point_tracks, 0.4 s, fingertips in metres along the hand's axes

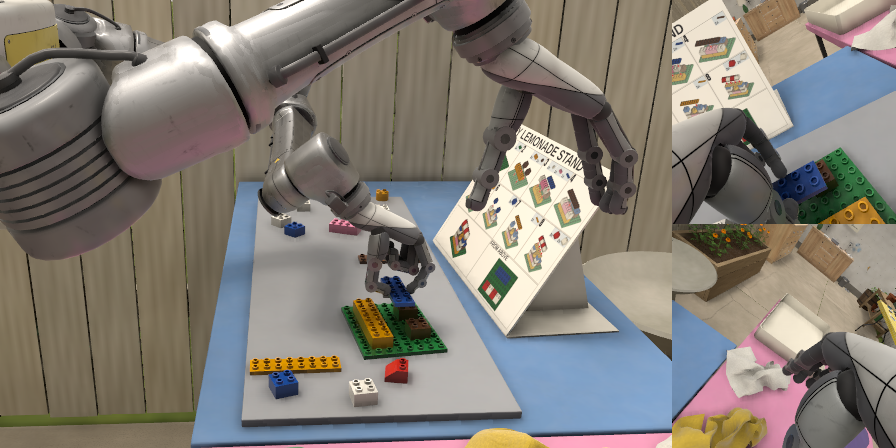R 188 -27 645, -2 94 34, 100 -1 9, 104, tips 9 -10 133, 25 112 135, 7 113 135, -11 113 131. L 97 104 1078, 5 97 23, -98 9 -17, 13, tips 16 -30 122, 18 -70 124, 7 -48 68, -11 -47 61. Base. Camera 538, 2 -94 -34
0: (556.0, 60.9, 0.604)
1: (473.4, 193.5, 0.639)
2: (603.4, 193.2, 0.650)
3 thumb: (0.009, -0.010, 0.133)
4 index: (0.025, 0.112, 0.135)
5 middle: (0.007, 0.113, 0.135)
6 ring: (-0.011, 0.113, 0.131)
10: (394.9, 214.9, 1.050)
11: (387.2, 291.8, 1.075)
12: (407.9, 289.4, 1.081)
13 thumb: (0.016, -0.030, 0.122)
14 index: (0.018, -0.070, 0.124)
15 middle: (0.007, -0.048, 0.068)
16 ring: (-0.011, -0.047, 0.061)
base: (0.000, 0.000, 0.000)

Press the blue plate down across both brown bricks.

0: (556.0, 60.8, 0.604)
1: (473.3, 193.3, 0.639)
2: (603.4, 193.1, 0.650)
10: (409.2, 226.5, 1.052)
11: (406.5, 303.0, 1.076)
12: (418.9, 301.4, 1.079)
13 thumb: (0.016, -0.039, 0.120)
14 index: (0.019, -0.061, 0.121)
16 ring: (-0.011, -0.047, 0.060)
